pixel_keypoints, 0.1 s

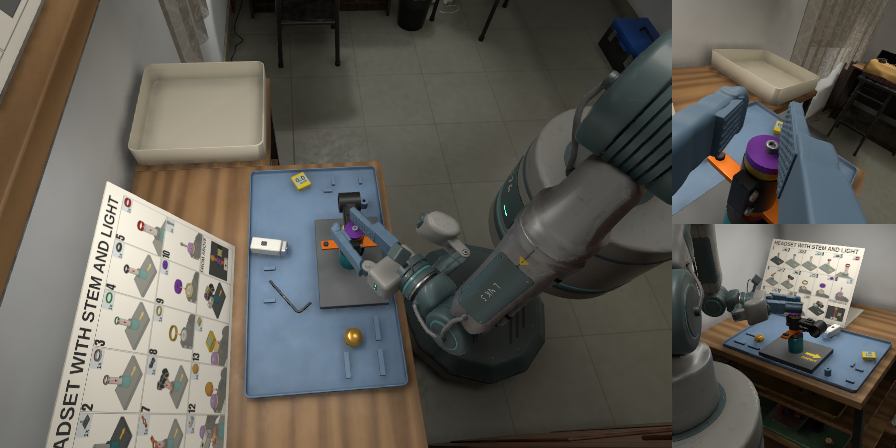R 32 -9 722, -63 -63 46, 78 -53 33, 30. Camera 801, 3 -48 -88

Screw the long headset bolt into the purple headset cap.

R571572489513514490534492490
